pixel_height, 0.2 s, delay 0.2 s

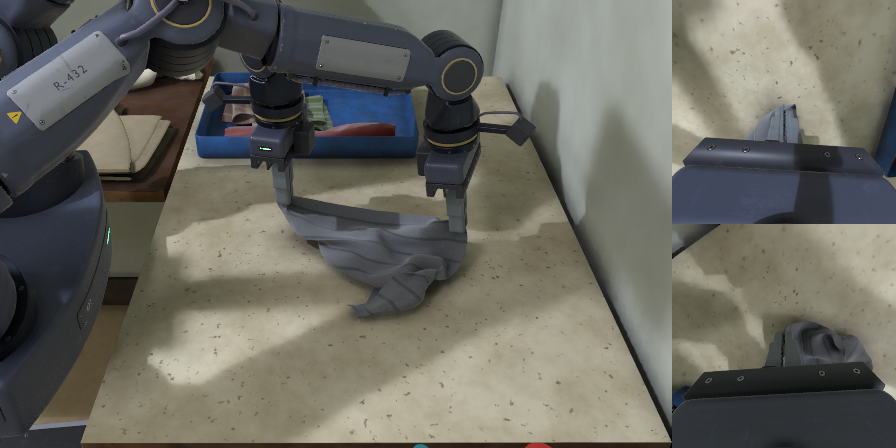R 165 547 759, 16 99 -2, -35 3 -94, 3. L -74 548 826, 2 100 2, 25 -2 97, 2. Base. Camera 611, 0 59 81, 100 0 0

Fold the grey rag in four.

R454210098507504507501 L278174099504510499501
